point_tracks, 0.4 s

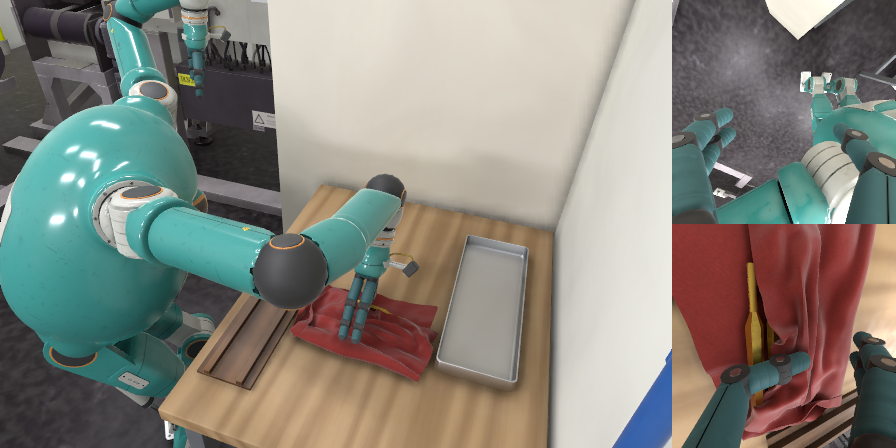R 49 173 927, -15 96 25, -32 19 -93, 47, tips 0 16 127, 12 80 144, -12 79 144. L -349 -359 1271, -10 81 57, 25 58 -78, 106, tips 0 62 145, 12 -61 146, -12 -61 146. Base. Camera 1583, 1 -80 -60
0: (372.5, 255.5, 0.897)
1: (366.1, 310.3, 0.958)
2: (356.3, 323.3, 0.895)
3: (0.000, 0.016, 0.127)
4: (0.012, 0.080, 0.144)
5: (-0.012, 0.079, 0.144)
10: (194.7, 32.7, 1.202)
11: (198.4, 90.7, 1.221)
12: (196.4, 72.9, 1.320)
13: (0.000, 0.062, 0.145)
14: (0.012, -0.061, 0.146)
15: (-0.012, -0.061, 0.146)
base: (0.000, 0.000, 0.000)

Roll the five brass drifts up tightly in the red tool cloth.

0: (365.9, 268.7, 0.871)
1: (359.8, 324.1, 0.932)
2: (349.1, 338.7, 0.869)
3: (0.000, 0.014, 0.129)
4: (0.012, 0.079, 0.144)
10: (194.8, 32.8, 1.202)
11: (198.4, 90.9, 1.221)
12: (196.4, 73.0, 1.320)
13: (0.000, 0.063, 0.145)
14: (0.012, -0.061, 0.147)
